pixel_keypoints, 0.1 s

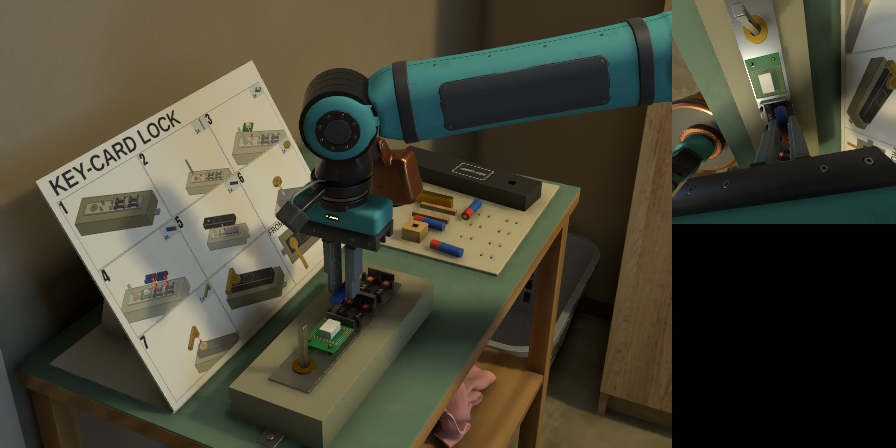R 9 73 1097, 2 86 51, -89 -21 41, 13. Camera 701, -2 -87 -50

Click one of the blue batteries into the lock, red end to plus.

R503465502512598504498591499
